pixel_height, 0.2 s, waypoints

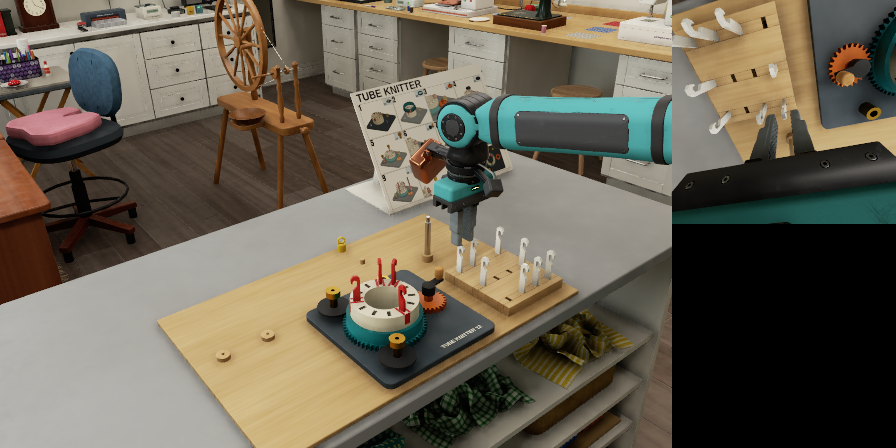R 207 566 1010, 0 100 0, -82 0 -58, 19. Camera 674, -2 46 89, 100 5 0

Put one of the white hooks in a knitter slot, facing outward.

R461242092
